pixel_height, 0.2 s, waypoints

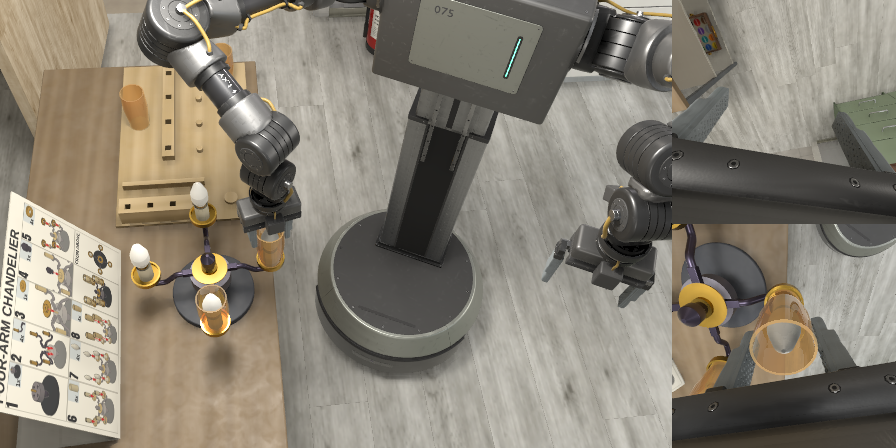R -55 1153 687, 0 100 0, 93 0 36, 56. L 448 925 479, 0 100 0, 94 0 -34, 110. Base. Camera 1369, 5 85 53, 100 -6 0

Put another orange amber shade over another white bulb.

R269236211500500500494 L585285444 B500500500
